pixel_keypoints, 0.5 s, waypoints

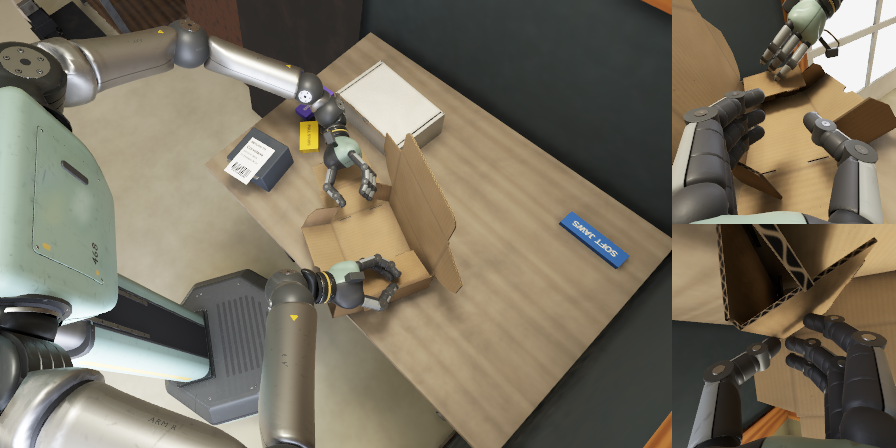R 112 119 886, 86 0 51, -22 -90 37, 3, tips 0 -12 141, 23 28 145, 0 9 143, -23 8 142. L 40 -65 982, 24 91 -34, -89 34 30, 40, tips 0 30 145, 23 -28 147, 0 -28 147, -23 -29 147. Base. Camera 967, -11 -40 -91

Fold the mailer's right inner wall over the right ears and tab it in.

R507605520554599525552587520t500504498i500487499m500505501r500504501 L504391501503464502530449500t500500500i500500500m500500500r500500500 B500500499
